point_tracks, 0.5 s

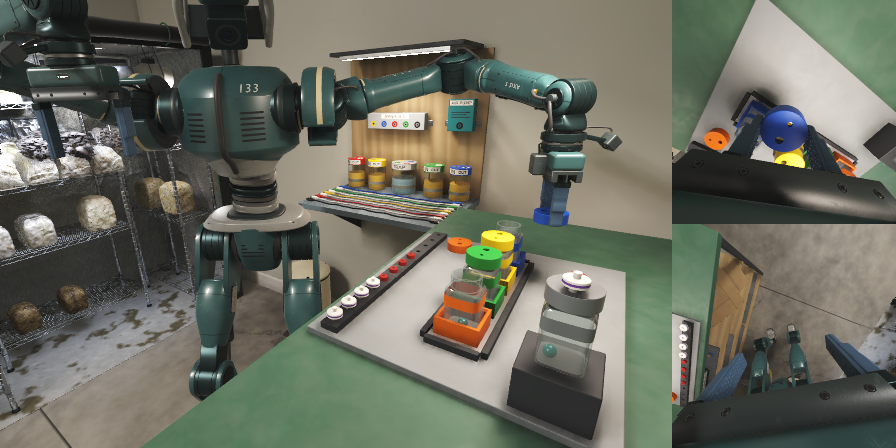R -386 -119 590, 3 94 34, -100 1 6, 110. L 404 -18 699, 3 95 32, -25 32 -91, 57. Base. Camera 390, -3 -94 -34
0: (71.4, 66.5, 0.550)
1: (131.5, 147.1, 0.586)
2: (53.0, 149.3, 0.594)
10: (559.7, 149.2, 0.660)
11: (555.4, 219.9, 0.664)
12: (544.0, 207.7, 0.734)
base: (0.000, 0.000, 0.000)

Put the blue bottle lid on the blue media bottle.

0: (71.5, 66.6, 0.550)
1: (131.5, 147.3, 0.586)
2: (53.0, 149.4, 0.594)
10: (527.0, 152.1, 0.710)
11: (538.2, 215.0, 0.728)
12: (499.9, 209.0, 0.771)
